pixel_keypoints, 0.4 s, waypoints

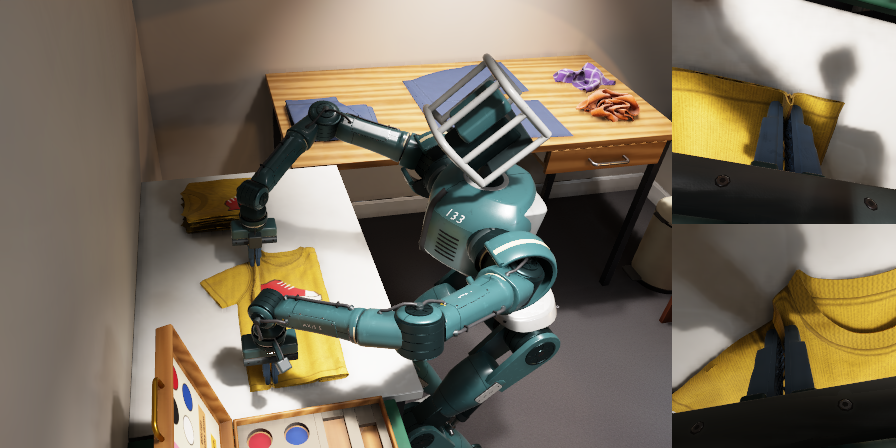R -211 95 1603, -6 79 61, 98 -7 19, 4. L -138 328 1318, -3 79 61, -98 9 -17, 4. Base. Camera 1100, 4 -78 -63

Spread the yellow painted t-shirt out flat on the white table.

R418499500416553501422552500 L433670500431728501439726500 B499500500
